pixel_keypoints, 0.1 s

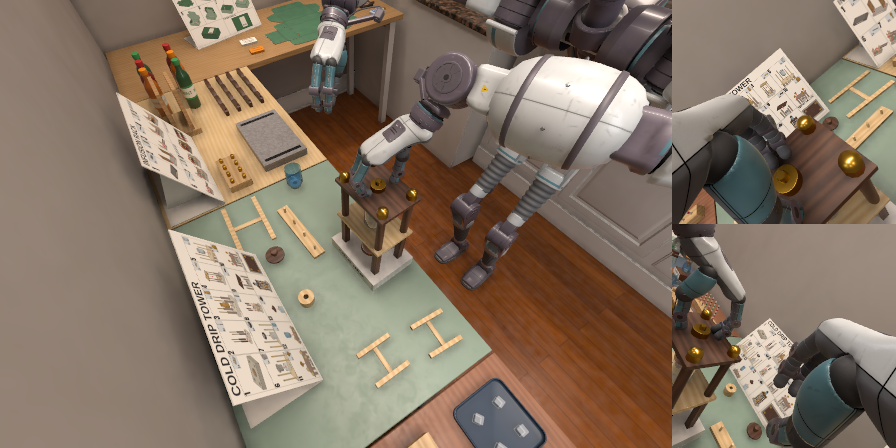R -21 -302 786, -8 81 58, -32 54 -78, 37, tips 21 29 154, 34 86 155, 9 86 155. L 98 -95 719, 4 58 81, 93 -31 18, 51, tips 21 -22 153, 33 -95 154, 9 -92 154. Base. Camera 861, -4 -58 -82

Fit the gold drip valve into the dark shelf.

R494235500494313504486322496t500500500i500500500m500500500 L546370493555429493529441494t500497500i501502500m500500500 B500500500
